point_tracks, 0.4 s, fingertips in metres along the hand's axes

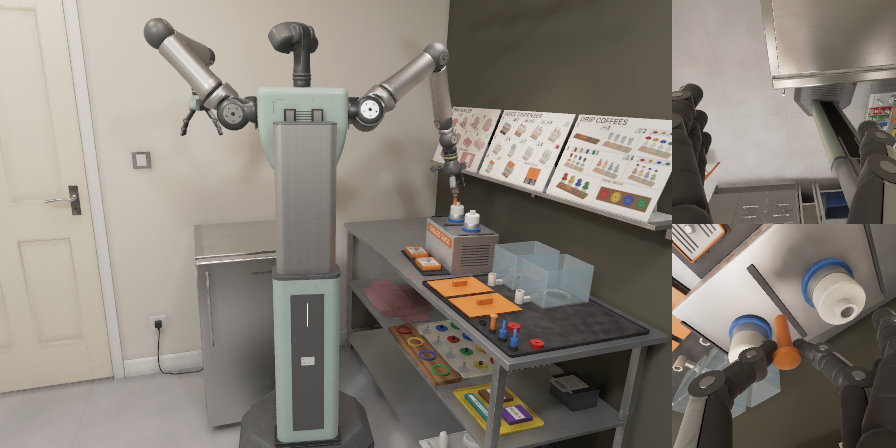R 516 -133 2020, 20 94 26, 35 -32 88, 10, tips 0 -13 145, 23 79 145, 0 14 146, -23 87 141. L -557 -384 1945, -1 96 27, 99 -2 12, 126, tips 0 76 145, 23 -74 147, 0 -74 147, -23 -74 147. Base. Camera 728, 1 -96 -27
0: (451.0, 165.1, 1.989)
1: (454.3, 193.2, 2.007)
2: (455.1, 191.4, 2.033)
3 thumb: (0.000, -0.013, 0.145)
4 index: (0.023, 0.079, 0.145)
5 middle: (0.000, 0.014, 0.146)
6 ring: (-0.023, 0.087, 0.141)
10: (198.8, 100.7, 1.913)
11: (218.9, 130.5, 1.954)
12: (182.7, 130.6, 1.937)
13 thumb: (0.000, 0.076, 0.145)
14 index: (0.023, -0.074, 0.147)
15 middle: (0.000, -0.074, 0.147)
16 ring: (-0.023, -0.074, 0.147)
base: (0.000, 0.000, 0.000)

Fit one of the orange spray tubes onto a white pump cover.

0: (453.7, 160.2, 2.049)
1: (457.1, 187.2, 2.072)
2: (457.6, 186.0, 2.089)
3 thumb: (0.000, -0.009, 0.143)
5 middle: (0.000, 0.005, 0.143)
6 ring: (-0.023, 0.089, 0.140)
10: (199.1, 100.6, 1.914)
11: (219.1, 130.4, 1.955)
12: (183.0, 130.5, 1.937)
